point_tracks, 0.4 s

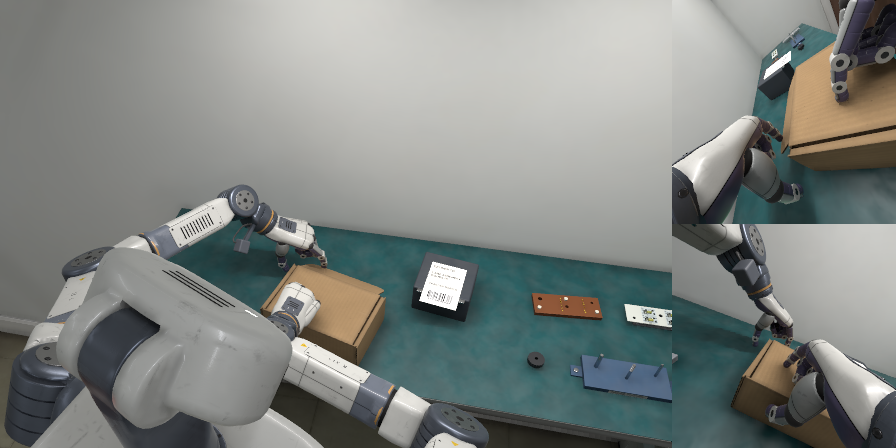R -94 178 1179, -6 36 93, 40 -84 35, 42, tips 15 8 124, 15 87 126, 7 44 74, -10 40 66, -22 39 59. L -73 95 1311, 16 70 70, -99 8 14, 49, tips 15 -4 125, 14 -92 125, 7 -43 74, -10 -40 66, -21 -39 59. Camera 1028, -3 -71 -70
0: (288.5, 295.9, 1.068)
1: (282.6, 323.9, 1.168)
2: (295.7, 296.7, 1.190)
3: (0.015, 0.008, 0.124)
4: (0.015, 0.087, 0.126)
5: (0.007, 0.044, 0.074)
6: (-0.010, 0.040, 0.066)
7: (-0.022, 0.039, 0.059)
10: (292.0, 228.1, 1.227)
11: (288.4, 265.7, 1.316)
12: (317.9, 263.5, 1.306)
13: (0.015, -0.004, 0.125)
14: (0.014, -0.092, 0.125)
15: (0.007, -0.043, 0.074)
16: (-0.010, -0.040, 0.066)
17: (-0.021, -0.039, 0.059)

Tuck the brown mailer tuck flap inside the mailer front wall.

0: (287.2, 297.1, 1.066)
1: (282.5, 323.7, 1.169)
2: (295.1, 296.8, 1.189)
4: (0.015, 0.085, 0.126)
6: (-0.010, 0.040, 0.065)
7: (-0.022, 0.039, 0.060)
10: (294.2, 230.4, 1.242)
11: (293.9, 262.3, 1.341)
12: (321.7, 259.7, 1.329)
13: (0.014, -0.005, 0.124)
14: (0.015, -0.087, 0.126)
